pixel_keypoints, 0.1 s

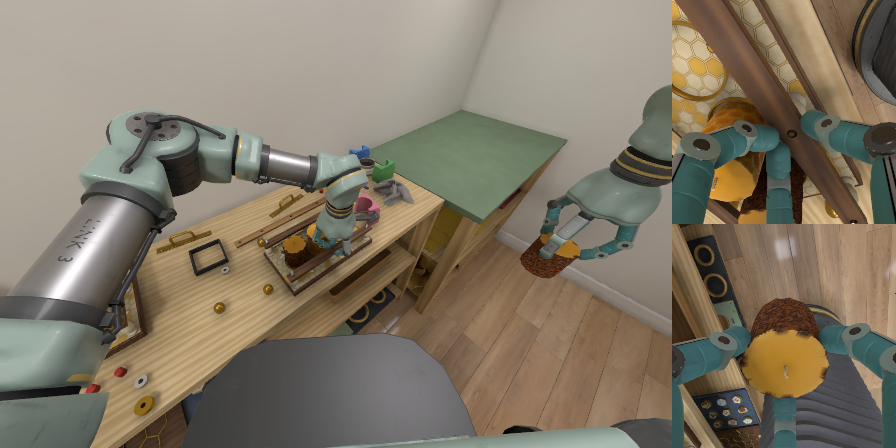R 417 37 417, 0 71 71, -5 71 -70, 56, tips 0 -35 146, 31 19 146, -32 20 146. L -10 60 609, -10 62 78, 62 65 -44, 15, tips 0 22 146, 6 -10 143, -8 -10 143. Base. Head -4 45. Camera 549, 0 -70 -71

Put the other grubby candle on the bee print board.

R778450500711510488732548513t500516495i478490492m522489492 L500489501500540498491524504t500502500i501499500m499499500 B500500500
